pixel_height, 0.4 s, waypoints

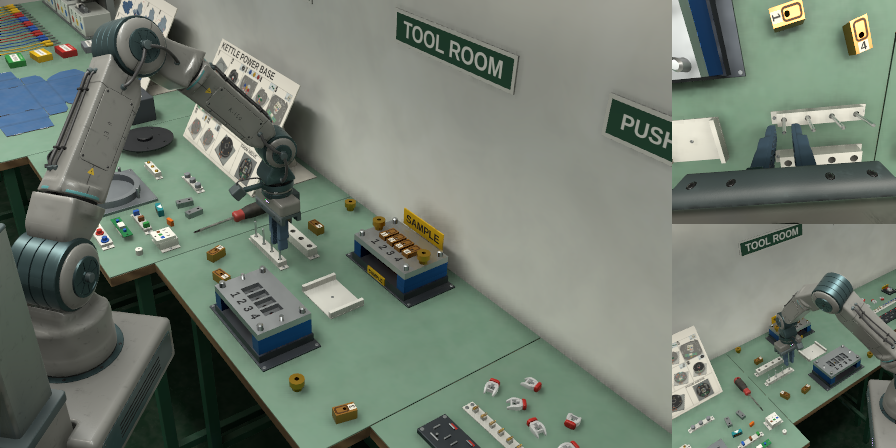R -122 881 1326, -1 100 0, -55 0 84, 18. Base. Camera 943, 0 53 85, 100 0 0

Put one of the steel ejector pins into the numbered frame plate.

R278240061501500499482 B500500500
